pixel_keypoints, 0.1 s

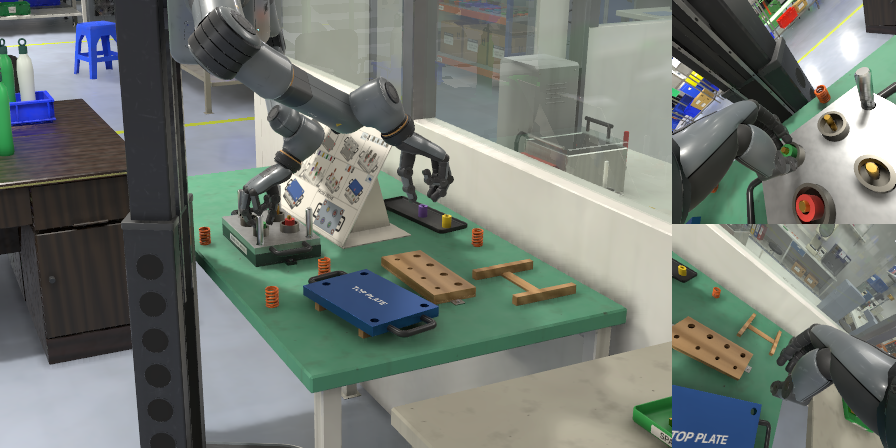R 168 -59 1909, 1 94 33, 94 -12 31, 24, tips 17 26 124, 25 67 124, 6 67 124, -13 40 66. L -174 -10 2293, -1 95 31, 92 -12 38, 21, tips 17 -26 124, 25 -64 125, 6 -64 125, -14 -43 57. Base. Camera 828, -1 -94 -33

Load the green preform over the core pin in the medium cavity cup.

R587363500t500500500i500500500m500500500r500500500 L424417500436489501412494499t500507499i501490499m500491499r500501505 B500500500
